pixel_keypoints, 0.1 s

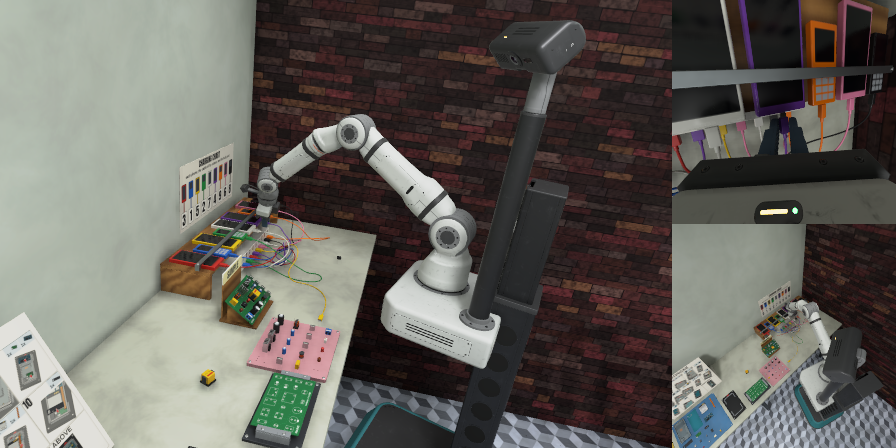R -265 -8 1682, -16 64 75, 21 -72 66, 14. Base. Camera 1549, 12 -92 -37

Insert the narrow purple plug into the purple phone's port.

R429462500427497503429492498
